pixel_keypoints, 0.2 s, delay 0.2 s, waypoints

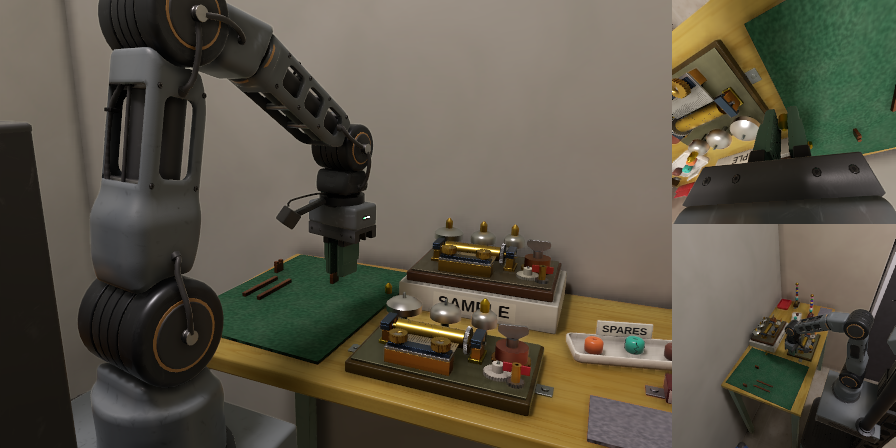R 9 66 862, 0 97 26, -75 -17 63, 12. Base. Camera 1261, -1 -97 -25

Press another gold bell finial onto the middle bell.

R569456469575572471560567468 B500500500
